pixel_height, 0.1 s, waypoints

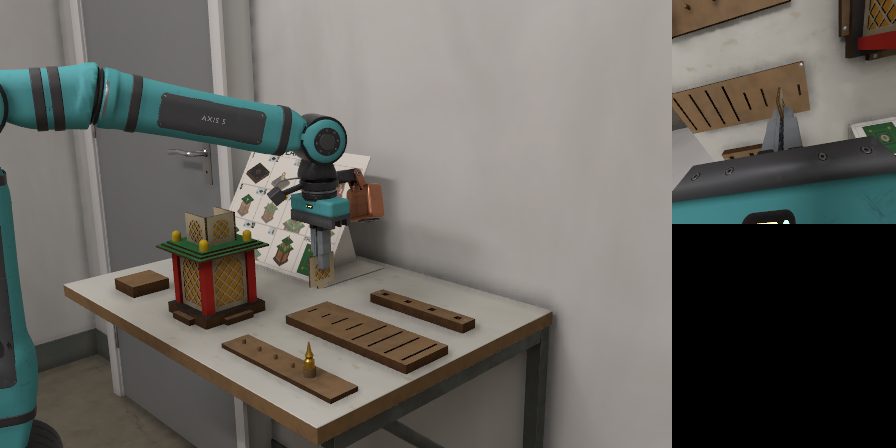R -36 382 1226, 0 100 0, -68 0 74, 3. Camera 502, -1 25 97, 100 2 0

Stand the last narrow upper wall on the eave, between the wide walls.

R281209211500500501497
